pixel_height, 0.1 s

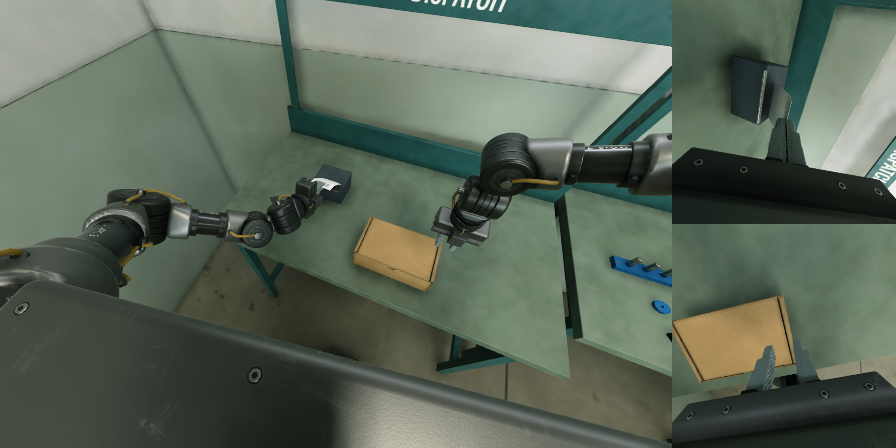R 290 565 325, 4 100 8, 91 0 -41, 26. L -52 588 556, 39 34 85, 14 -94 31, 0. Base. Camera 728, 0 82 57, 100 0 0

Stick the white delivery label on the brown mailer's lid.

R445243163 L325188151500520499500 B500500500
